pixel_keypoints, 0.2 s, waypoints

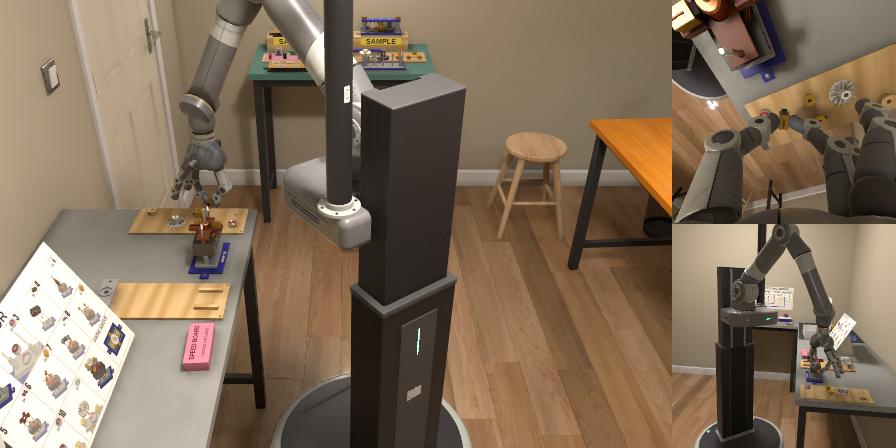R -352 -74 1850, 0 85 53, -90 -24 37, 9, tips 0 -18 176, 30 100 173, 0 15 178, -30 101 173. Base. Camera 1863, -1 -84 -54

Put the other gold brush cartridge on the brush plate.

R366397481375456484367456479t500505498i500500500m500491497r500499500 B500500500
